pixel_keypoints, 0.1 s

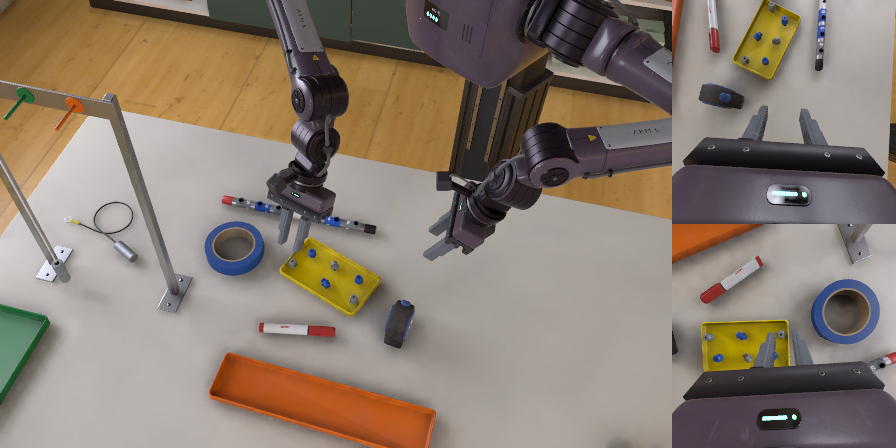R -83 31 1271, -23 84 48, -84 -42 34, 24. L 173 31 1218, -48 44 76, 25 -76 60, 46. Base. Camera 1086, 0 -62 -78

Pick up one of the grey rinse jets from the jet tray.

R471449505467541502448526502 L640479500600503500593546500 B500500500
